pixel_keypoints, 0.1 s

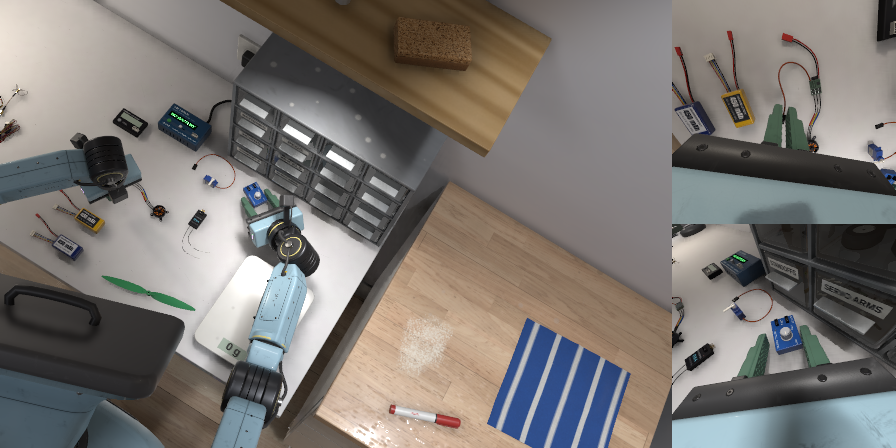R -174 -54 1599, -47 -57 67, 88 -35 32, 44. L -462 -64 1513, -22 25 94, 84 -45 32, 7. Camera 1479, 17 -38 -91

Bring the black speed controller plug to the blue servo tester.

R443508500408469500432456499 L271419497281444497271448499
